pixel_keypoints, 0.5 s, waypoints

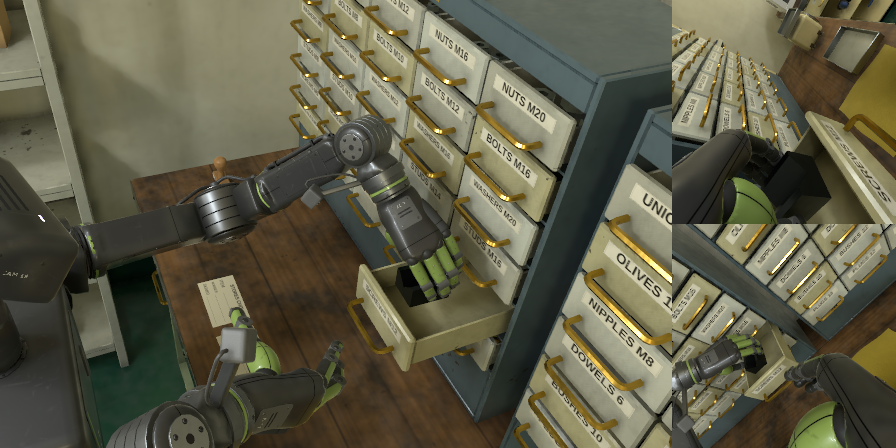R -53 122 683, -8 -43 90, 88 39 27, 96, tips 15 -12 123, 21 106 124, 4 106 125, -13 107 122, -28 104 102. L 130 79 930, 35 67 65, -36 -55 75, 44, tips 15 -22 124, 22 -80 125, 4 -81 126, -12 -82 122, -28 -76 109. Camera 1833, 6 -76 -65

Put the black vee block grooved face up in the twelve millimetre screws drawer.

R453779500402637500497691500 L563537543577597533592627547t501456480i499528493m500515497r500507499l500500500
